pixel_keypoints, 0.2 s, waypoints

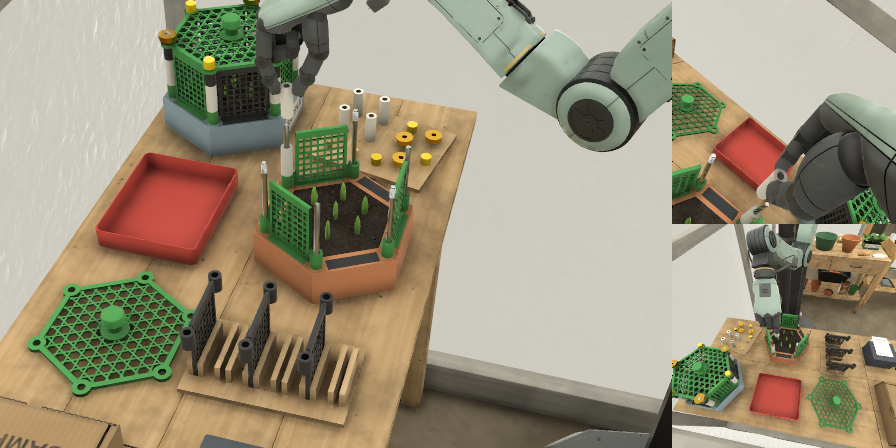R -68 -195 1385, -9 80 60, -99 -12 1, 3, tips 20 41 148, 22 71 150, 8 54 76, -14 52 67. Camera 1038, 3 -75 -67

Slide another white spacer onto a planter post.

R438184464442309466428308464t501511497i501489496m500499500r500500500
